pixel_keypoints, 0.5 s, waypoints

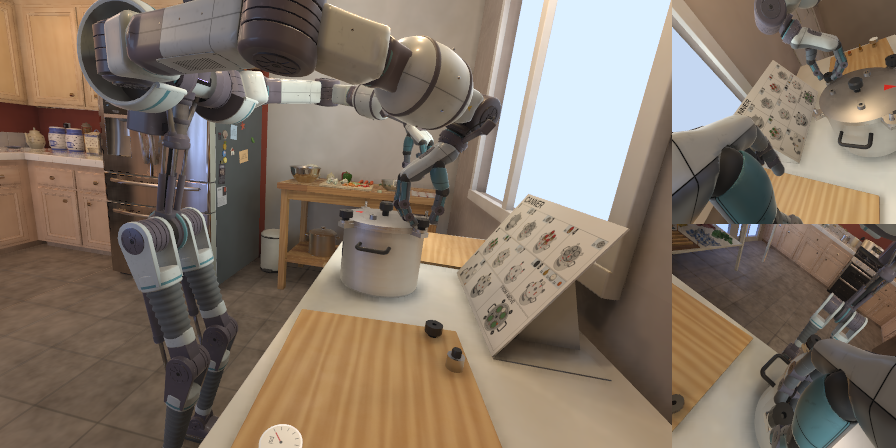R 199 -15 740, 8 97 21, -99 6 13, 24, tips 21 35 153, 33 80 154, 9 78 155. L 270 -182 1104, -9 97 23, -45 -25 86, 37, tips 21 -19 154, 21 -97 155, 9 -55 93. Base. Camera 1213, 8 -97 -24

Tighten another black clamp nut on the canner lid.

R587410521589490487581489512t504534487i498484495m499485493 L582366500573418496582421504t500500500i500500500m500500500 B500500500
